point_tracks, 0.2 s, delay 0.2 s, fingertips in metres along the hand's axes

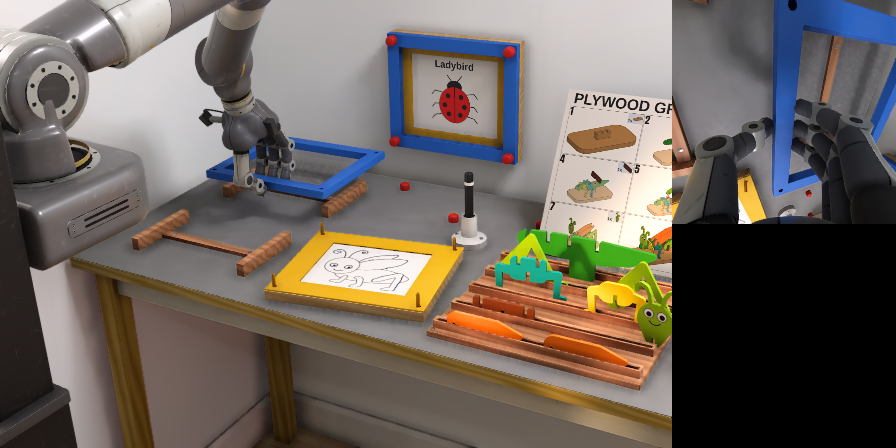R -137 -90 2008, 23 73 65, 47 -66 58, 22, tips 0 -25 175, 30 20 178, 0 20 178, -30 20 178. Base. Camera 826, -6 -91 -41
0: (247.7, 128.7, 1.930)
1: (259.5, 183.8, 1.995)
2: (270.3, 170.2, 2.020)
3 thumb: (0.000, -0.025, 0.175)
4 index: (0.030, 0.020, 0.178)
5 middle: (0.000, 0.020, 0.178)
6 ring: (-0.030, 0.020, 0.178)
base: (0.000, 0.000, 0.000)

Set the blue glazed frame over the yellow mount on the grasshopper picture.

0: (264.4, 143.6, 1.839)
1: (277.7, 198.0, 1.909)
2: (284.6, 188.5, 1.925)
3 thumb: (0.000, -0.001, 0.165)
4 index: (0.030, 0.008, 0.173)
5 middle: (0.000, 0.005, 0.173)
6 ring: (-0.030, 0.008, 0.173)
